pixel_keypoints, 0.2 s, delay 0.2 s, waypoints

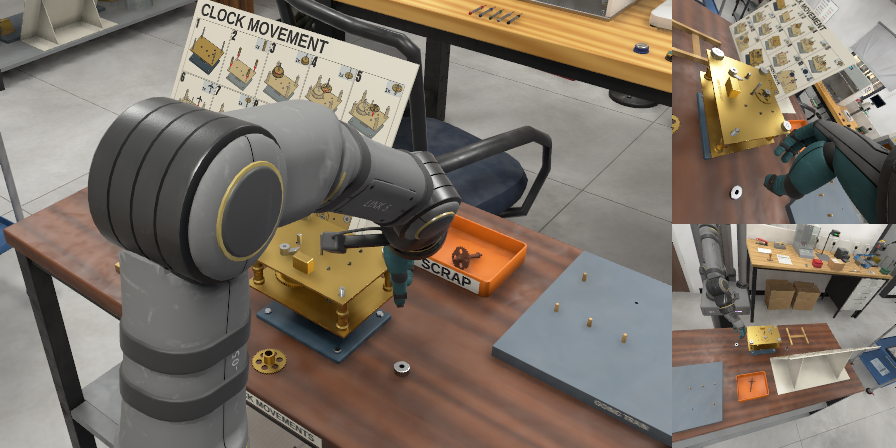R 73 71 916, 1 83 56, 12 -56 82, 25, tips 12 20 104, 20 58 105, 6 58 105. Base. Camera 702, -1 -82 -57

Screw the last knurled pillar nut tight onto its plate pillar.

R569555531577695531554658529t499499500i500500500m500501500 B500500500
